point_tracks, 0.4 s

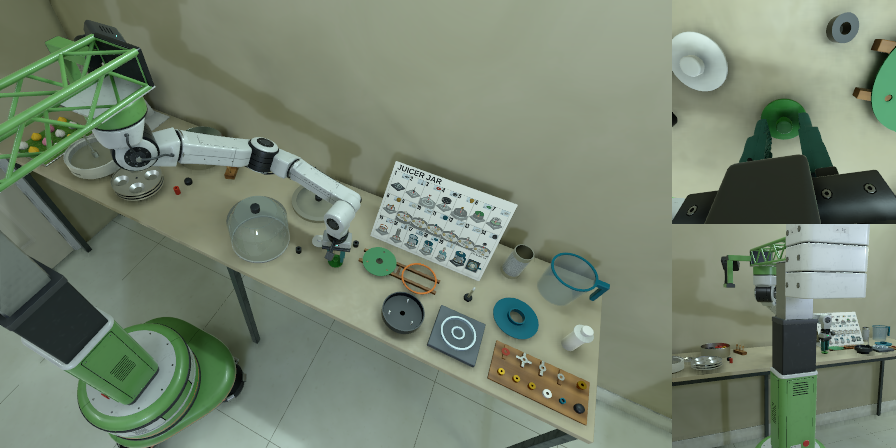R 0 116 1336, -4 62 79, 99 11 -4, 32. Base. Camera 1977, 4 -61 -79
0: (336.5, 235.9, 1.241)
1: (327.6, 255.0, 1.337)
2: (342.3, 256.8, 1.335)
base: (0.000, 0.000, 0.000)

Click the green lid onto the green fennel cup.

0: (336.3, 237.7, 1.250)
1: (327.5, 256.6, 1.345)
2: (342.2, 258.3, 1.343)
